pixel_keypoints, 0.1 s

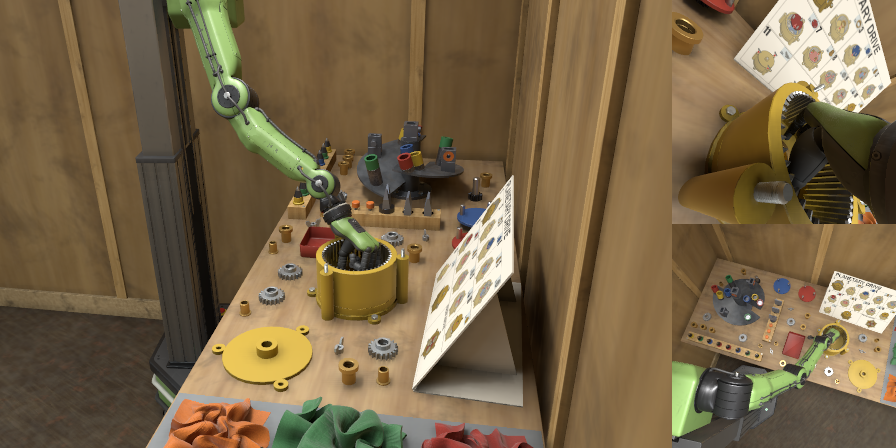R 50 123 1435, -11 98 19, 87 18 -45, 41, tips 15 8 124, 15 85 126, 6 43 72, -10 40 64. Base. Camera 782, -2 -90 -44

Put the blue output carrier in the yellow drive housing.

R527489492510564492531573493t500500500i500499500m500501501r500500501
